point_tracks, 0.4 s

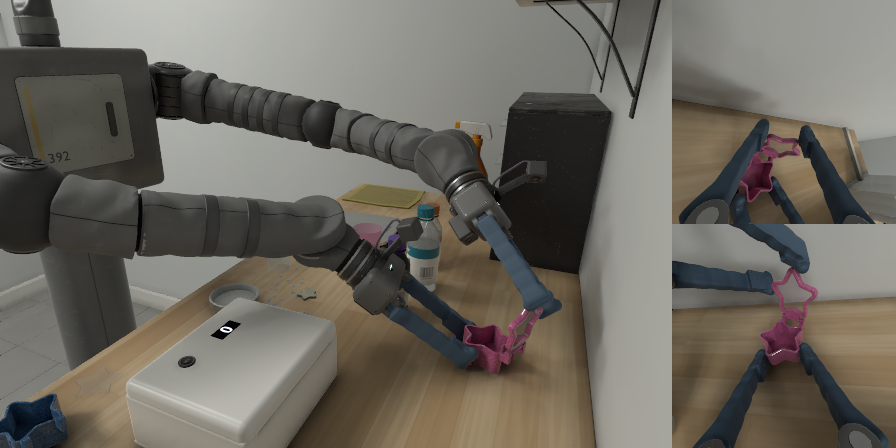R 172 160 604, 80 60 0, -26 34 -91, 46. L 251 93 544, 33 78 -54, -55 -31 -78, 46. Camera 385, 0 -94 -35
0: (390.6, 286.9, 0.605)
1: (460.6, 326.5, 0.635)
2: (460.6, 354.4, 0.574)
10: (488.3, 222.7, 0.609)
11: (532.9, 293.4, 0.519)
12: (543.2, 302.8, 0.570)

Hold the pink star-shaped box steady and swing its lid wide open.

0: (391.2, 287.1, 0.604)
1: (460.8, 323.8, 0.642)
2: (460.9, 358.3, 0.569)
10: (489.9, 222.3, 0.604)
11: (535.2, 293.1, 0.509)
12: (545.3, 304.2, 0.573)
